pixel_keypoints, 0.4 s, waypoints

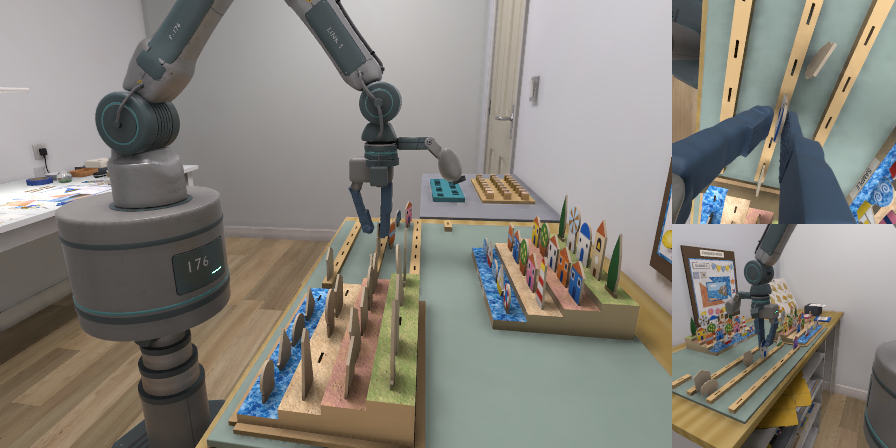R 91 13 846, 3 96 29, 98 3 -20, 14. Base. Camera 335, -3 -96 -29

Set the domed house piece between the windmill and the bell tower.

R542433507534520507551520507 B500500500
